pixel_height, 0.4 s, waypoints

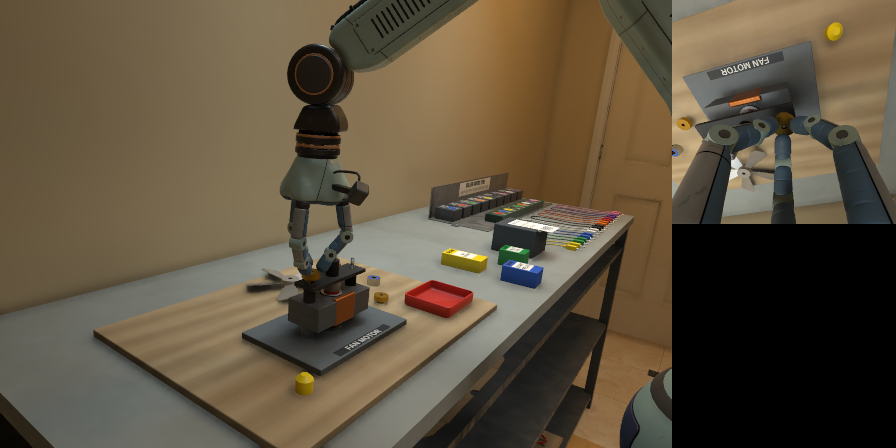R -21 217 660, 0 100 1, -99 0 -14, 12, tips 0 -15 147, 13 8 147, -10 5 145. Base. Camera 353, 2 24 97, 100 -7 0

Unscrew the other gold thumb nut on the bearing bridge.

R309264132500387499508t500500500i500500500m493513505 B500500500
